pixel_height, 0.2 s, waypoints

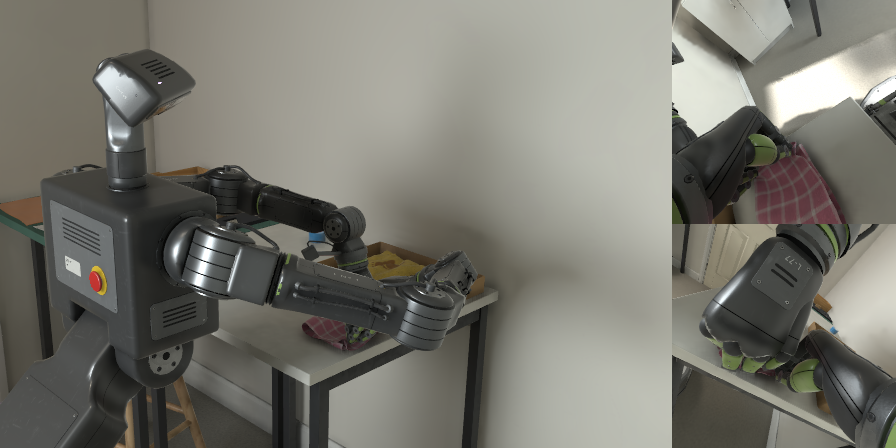R 101 726 1572, -27 95 16, -67 -31 68, 0, tips 14 42 125, 19 49 125, 4 49 126, -12 47 122, -28 49 109. L 43 726 1507, -22 95 22, -68 -31 67, 0, tips 12 -43 125, 17 -50 125, 3 -48 126, -12 -47 121, -27 -49 109. Base. Camera 753, 1 31 95, 100 -2 0

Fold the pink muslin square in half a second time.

R378321030500500500501t504523491i500488495m501492496r500500500l500501500 L350334031t506475490i502514494m501507496r500500500l500500500
